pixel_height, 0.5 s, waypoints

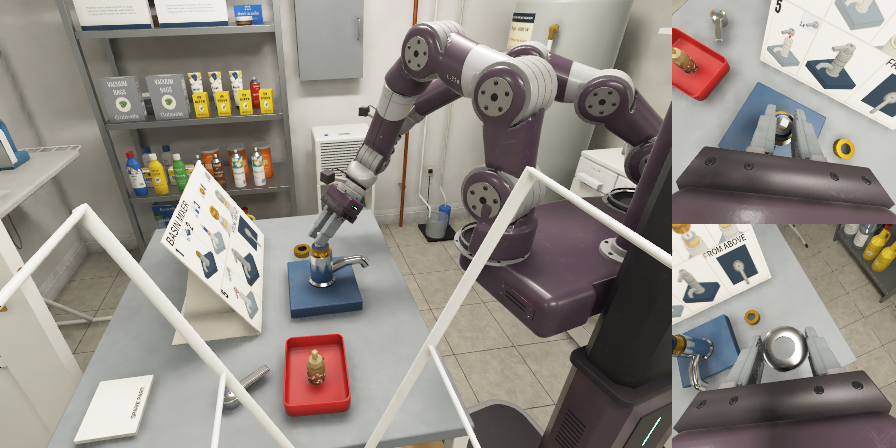R 44 415 1027, -65 75 9, 14 0 99, 54. L -54 482 768, -59 75 -30, -45 0 89, 23. Base. Camera 643, -1 50 86, 100 3 0

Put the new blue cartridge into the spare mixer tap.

R354167228500500500490 L317236159500501500539 B500500500
